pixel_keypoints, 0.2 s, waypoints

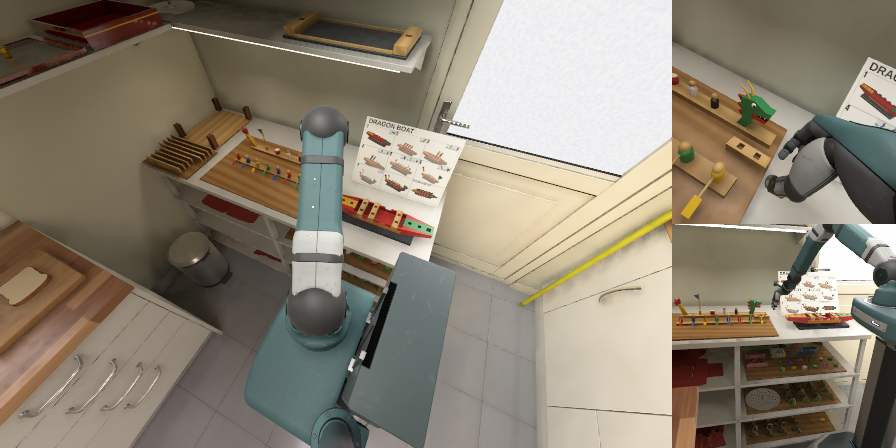R -36 -223 1074, -29 43 86, 43 -74 51, 16, tips 16 24 123, 16 67 124, 6 43 74. Base. Head -65 55. Camera 1671, 0 -57 -82

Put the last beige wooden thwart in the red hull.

R497399508486429504492419511t500497501i499505500m500500501 B500500500
